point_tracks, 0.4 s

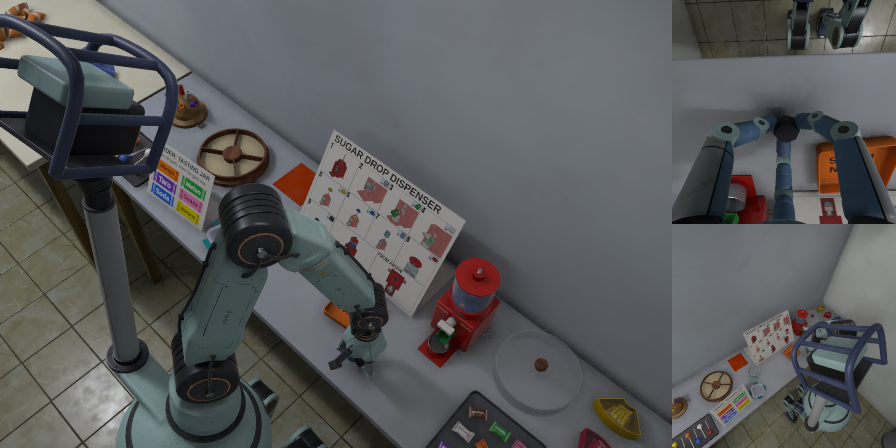R 61 309 1382, 0 60 80, -24 -78 58, 23, tips 0 -18 146, 19 11 146, -16 9 146. Base. Camera 1324, 1 -60 -80
0: (364.2, 335.2, 1.286)
1: (364.5, 367.6, 1.370)
2: (359.4, 350.5, 1.395)
3: (0.000, -0.018, 0.146)
4: (0.019, 0.011, 0.146)
5: (-0.016, 0.009, 0.146)
base: (0.000, 0.000, 0.000)

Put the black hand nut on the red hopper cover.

0: (378.1, 307.0, 1.221)
1: (378.1, 338.7, 1.311)
2: (371.6, 328.3, 1.325)
3: (0.000, -0.006, 0.140)
4: (0.002, 0.002, 0.137)
5: (0.000, 0.000, 0.137)
